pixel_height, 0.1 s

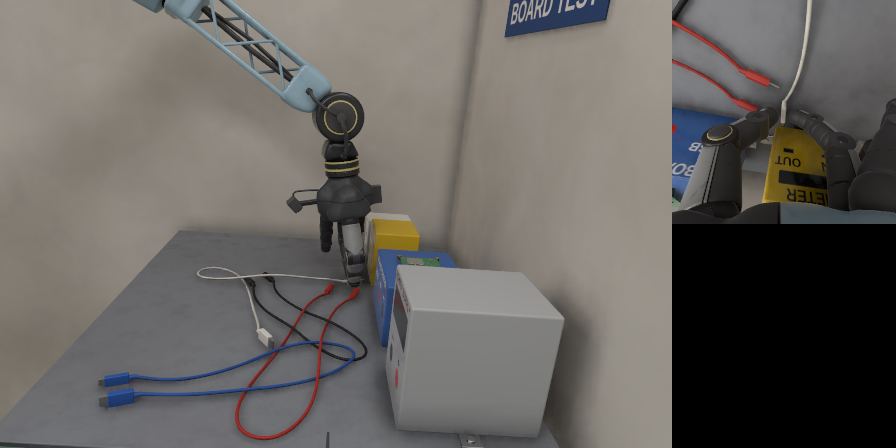R 54 350 872, 17 99 -2, -15 5 99, 12, tips 0 -19 176, 30 124 157, 0 17 178, -30 123 159. Camera 378, 2 29 96, 100 -7 0

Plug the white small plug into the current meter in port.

R351270026500500500501t500499500i500501499m500500500r500503498
